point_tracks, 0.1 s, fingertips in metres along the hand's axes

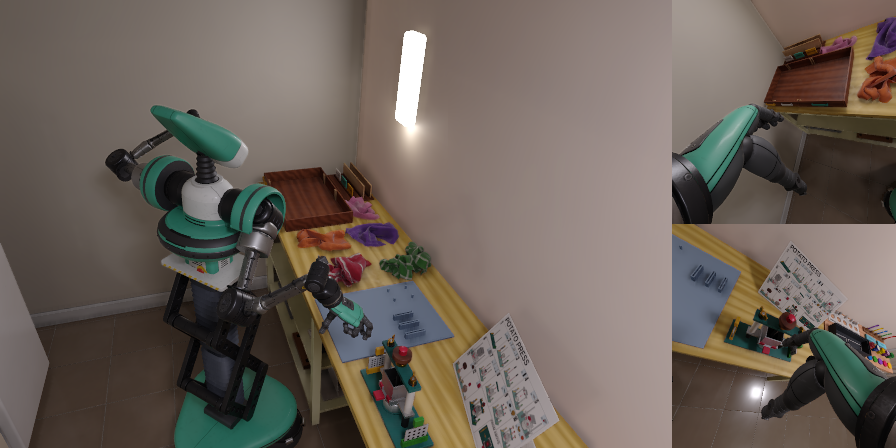R 22 295 1248, -18 83 53, 98 12 14, 96, tips 15 -12 123, 24 102 125, 6 106 125, -10 40 66, -21 39 60. L -501 -287 1970, -4 86 52, -50 43 -75, 96, tips 15 12 123, 21 -106 124, 4 -106 125, -13 -107 122, -28 -104 102. Base. Camera 2044, 4 -85 -52
0: (351.6, 298.6, 1.184)
1: (322.1, 329.1, 1.240)
2: (363.6, 332.8, 1.256)
3 thumb: (0.015, -0.012, 0.123)
4 index: (0.024, 0.102, 0.125)
5 middle: (0.006, 0.106, 0.125)
6 ring: (-0.010, 0.040, 0.066)
7 little: (-0.021, 0.039, 0.060)
10: (216.4, 129.8, 1.908)
11: (209.6, 161.0, 1.927)
12: (228.1, 152.3, 2.014)
13 thumb: (0.015, 0.012, 0.123)
14 index: (0.021, -0.106, 0.124)
15 middle: (0.004, -0.106, 0.125)
16 ring: (-0.013, -0.107, 0.122)
17 little: (-0.028, -0.104, 0.102)
base: (0.000, 0.000, 0.000)

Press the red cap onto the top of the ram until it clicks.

0: (350.8, 298.8, 1.183)
1: (321.1, 329.1, 1.240)
2: (362.7, 332.9, 1.256)
3 thumb: (0.015, -0.012, 0.122)
4 index: (0.024, 0.106, 0.124)
5 middle: (0.006, 0.107, 0.125)
7 little: (-0.022, 0.039, 0.059)
10: (216.5, 129.9, 1.909)
11: (209.7, 161.0, 1.927)
12: (228.3, 152.3, 2.014)
